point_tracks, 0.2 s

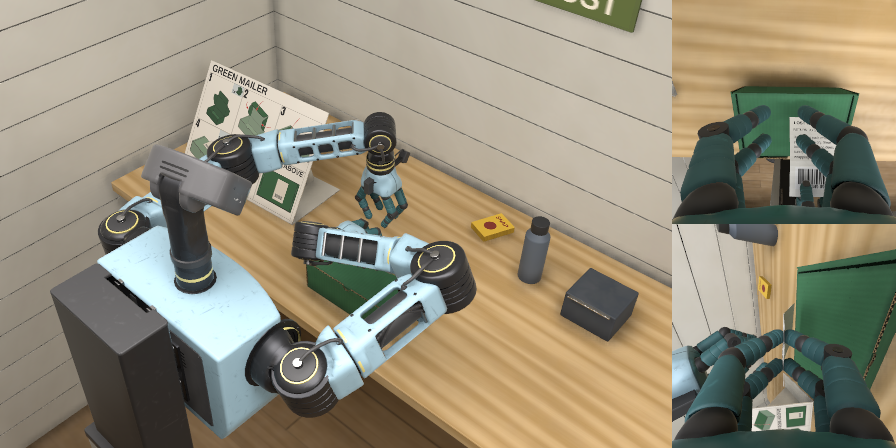R 75 42 1644, 56 5 83, -38 90 21, 0, tips 19 -6 130, 19 6 130, -19 5 131, -19 -8 130. L 102 -23 1721, 6 72 69, 74 43 -52, 27, tips 19 22 131, 19 -22 131, -19 -22 131, -19 22 131. Base. Camera 1290, 0 -76 -65
0: (338.8, 241.5, 1.545)
1: (372.2, 238.8, 1.642)
2: (368.5, 247.3, 1.646)
3: (0.019, -0.006, 0.130)
4: (0.019, 0.006, 0.130)
5: (-0.019, 0.005, 0.131)
6: (-0.019, -0.008, 0.130)
10: (379.9, 170.9, 1.638)
11: (389.3, 217.0, 1.709)
12: (372.9, 208.0, 1.733)
13: (0.019, 0.022, 0.131)
14: (0.019, -0.022, 0.131)
15: (-0.019, -0.022, 0.131)
16: (-0.019, 0.022, 0.131)
base: (0.000, 0.000, 0.000)

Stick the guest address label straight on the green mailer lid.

0: (330.4, 237.3, 1.568)
1: (363.5, 234.6, 1.666)
2: (359.8, 243.0, 1.670)
3: (0.019, -0.002, 0.129)
4: (0.019, 0.001, 0.128)
5: (-0.019, -0.002, 0.128)
6: (-0.019, 0.000, 0.127)
10: (379.6, 170.8, 1.639)
11: (389.1, 216.9, 1.709)
12: (372.6, 207.9, 1.734)
14: (0.019, -0.022, 0.130)
